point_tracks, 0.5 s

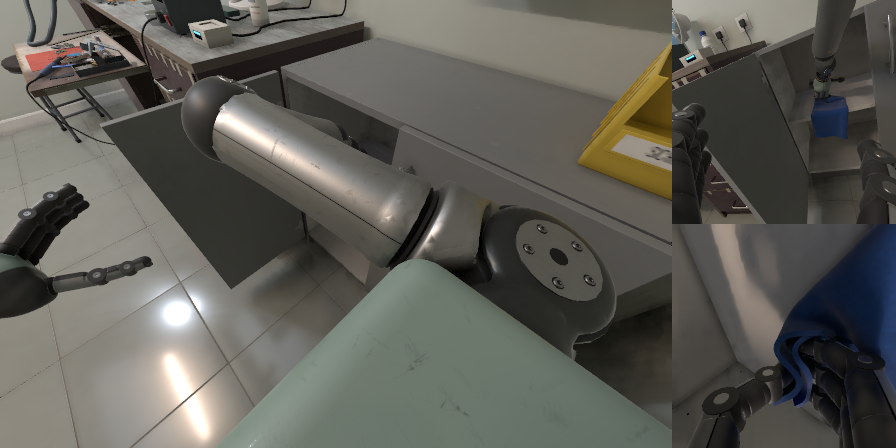R 90 -196 840, 29 -5 96, -57 80 21, 0, tips 0 1 141, 23 16 147, 0 18 149, -23 15 147. L -366 13 380, 55 -59 59, 73 68 0, 126, tips 0 76 145, 23 -74 147, 0 -74 147, -23 -74 147. Camera 1031, 0 -63 -78
0: (353.5, 159.8, 0.725)
1: (362.4, 164.5, 0.838)
2: (359.1, 169.3, 0.842)
3: (0.000, 0.001, 0.141)
4: (0.023, 0.016, 0.147)
5: (0.000, 0.018, 0.149)
6: (-0.023, 0.015, 0.147)
10: (-0.4, 288.4, 0.310)
11: (137.6, 262.8, 0.380)
12: (69.8, 199.8, 0.380)
13: (0.000, 0.076, 0.145)
14: (0.023, -0.074, 0.147)
15: (0.000, -0.074, 0.147)
16: (-0.023, -0.074, 0.147)

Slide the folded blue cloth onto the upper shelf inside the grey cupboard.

0: (357.6, 150.9, 0.785)
1: (369.2, 151.4, 0.889)
2: (366.7, 156.5, 0.896)
3: (0.000, 0.018, 0.131)
4: (0.023, 0.015, 0.147)
5: (0.000, -0.004, 0.140)
10: (-0.2, 288.4, 0.310)
11: (137.7, 262.8, 0.381)
12: (70.0, 199.9, 0.381)
